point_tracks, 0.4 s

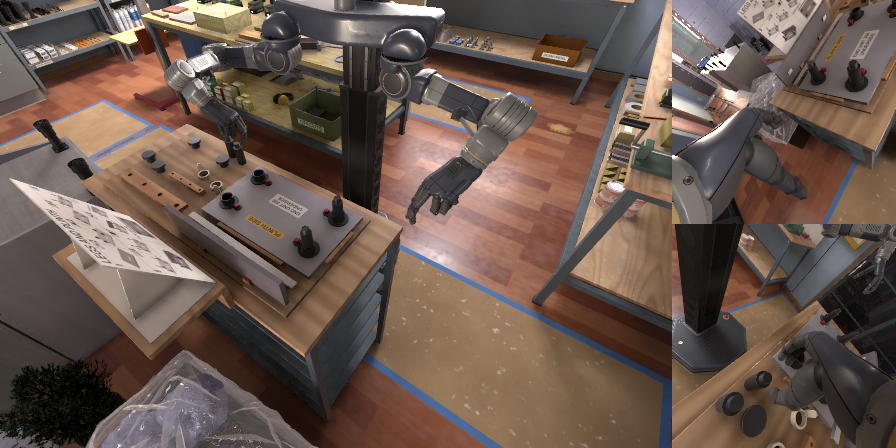R -350 -298 1111, 4 67 74, 95 19 -23, 44, tips 15 17 124, 24 76 125, 6 77 125, -10 40 66, -21 39 59. L 223 -35 740, 4 66 75, 92 -32 24, 96, tips 15 12 123, 23 -106 124, 6 -106 125, -10 -40 66, -22 -39 60. Base. Camera 1605, -4 -67 -75
0: (222.8, 103.2, 1.022)
1: (225.0, 135.0, 1.119)
2: (241.6, 137.4, 1.104)
3: (0.015, 0.017, 0.124)
4: (0.024, 0.076, 0.125)
5: (0.006, 0.077, 0.125)
6: (-0.010, 0.040, 0.066)
7: (-0.021, 0.039, 0.059)
10: (443.4, 165.9, 0.650)
11: (453.4, 199.9, 0.753)
12: (410.5, 215.7, 0.726)
13: (0.015, 0.012, 0.123)
14: (0.023, -0.106, 0.124)
15: (0.006, -0.106, 0.125)
16: (-0.010, -0.040, 0.066)
17: (-0.022, -0.039, 0.060)
base: (0.000, 0.000, 0.000)

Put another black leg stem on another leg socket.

0: (221.7, 103.2, 1.026)
1: (224.0, 134.8, 1.123)
2: (240.6, 137.2, 1.109)
5: (0.006, 0.076, 0.125)
6: (-0.010, 0.040, 0.065)
7: (-0.022, 0.039, 0.059)
17: (-0.021, -0.039, 0.059)
